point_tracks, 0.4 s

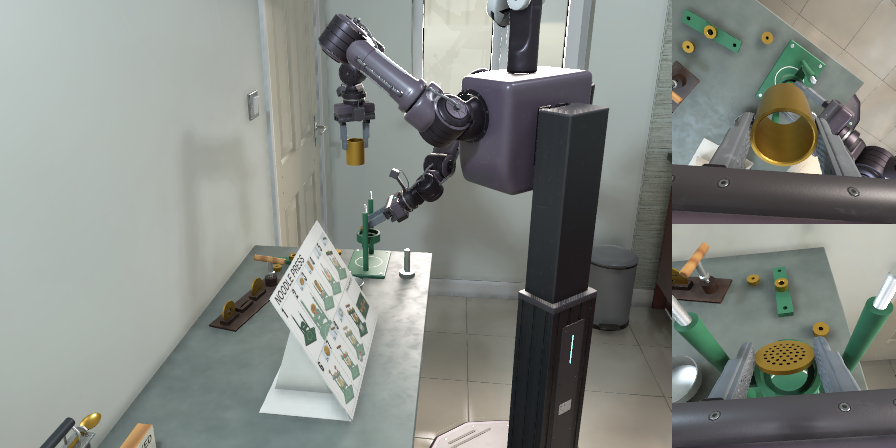R 100 -7 1879, -81 47 34, 18 -35 92, 54. L 56 -233 1835, 4 94 35, 95 -14 29, 54. Base. Camera 809, -3 -93 -36
0: (402.3, 201.3, 1.838)
1: (366.7, 225.1, 1.845)
2: (369.9, 216.4, 1.912)
10: (353.2, 102.4, 1.793)
11: (365.9, 142.1, 1.845)
12: (342.3, 144.8, 1.824)
base: (0.000, 0.000, 0.000)

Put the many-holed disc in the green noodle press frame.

0: (401.6, 202.0, 1.840)
1: (366.2, 225.1, 1.851)
2: (369.0, 217.6, 1.910)
10: (353.4, 101.9, 1.792)
11: (364.6, 141.8, 1.844)
12: (344.2, 144.1, 1.826)
